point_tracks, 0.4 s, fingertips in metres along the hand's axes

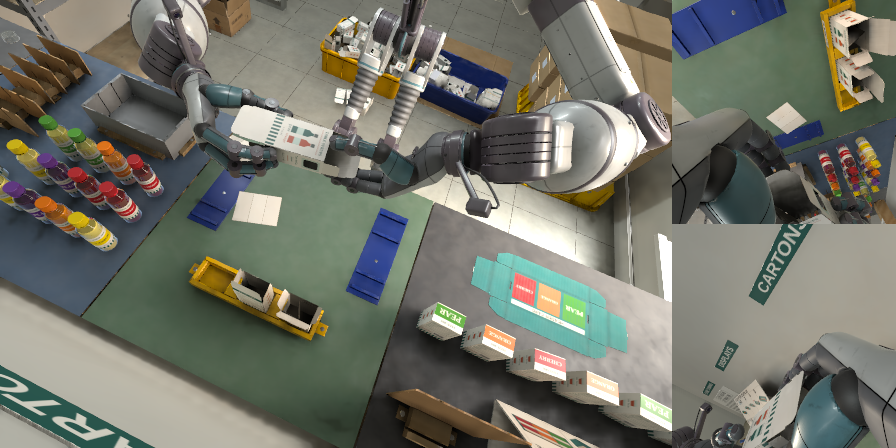R -100 -139 496, 96 26 4, -23 89 -39, 60, tips 22 17 153, 30 98 155, 6 96 155. L 3 -106 510, -96 -29 -3, 12 -31 -94, 56, tips 21 -19 153, 30 -96 155, 6 -96 155. Base. Camera 711, 12 -45 -88
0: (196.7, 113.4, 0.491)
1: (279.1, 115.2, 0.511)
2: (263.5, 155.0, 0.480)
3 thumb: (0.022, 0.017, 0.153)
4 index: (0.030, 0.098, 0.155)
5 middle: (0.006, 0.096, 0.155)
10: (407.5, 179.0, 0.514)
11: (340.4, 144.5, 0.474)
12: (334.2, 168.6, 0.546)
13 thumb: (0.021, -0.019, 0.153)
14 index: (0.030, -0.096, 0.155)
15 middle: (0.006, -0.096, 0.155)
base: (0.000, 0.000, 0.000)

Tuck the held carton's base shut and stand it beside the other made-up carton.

0: (196.7, 113.2, 0.492)
1: (277.7, 118.6, 0.509)
2: (265.1, 150.8, 0.483)
3 thumb: (0.023, 0.023, 0.153)
4 index: (0.030, 0.093, 0.154)
5 middle: (0.006, 0.094, 0.154)
10: (389.0, 171.1, 0.509)
11: (319.3, 136.2, 0.470)
12: (316.1, 161.3, 0.541)
13 thumb: (0.021, -0.020, 0.153)
